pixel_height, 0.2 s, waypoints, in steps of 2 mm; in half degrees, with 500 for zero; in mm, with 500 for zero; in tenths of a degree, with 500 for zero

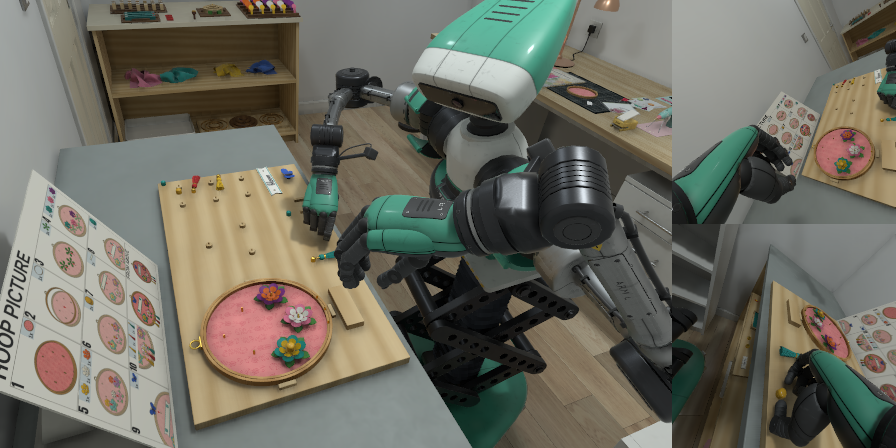R 18 662 815, 0 100 -1, -4 -1 -100, 13, tips 17 27 107, 17 67 108, 6 44 74, -10 40 66, -22 39 59. L 63 347 365, -23 97 12, 88 26 -40, 12, tips 15 -33 125, 21 -60 125, 4 -60 126, -12 -61 122, -28 -63 109. Base. Camera 1504, 4 61 79, 100 -6 0

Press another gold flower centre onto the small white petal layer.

R326232421500500500493t500505500i501495500m500500500r500500499l500500500 L374270578500500500501t500500500i500500500m500500500r500500500l500500500 B500500500
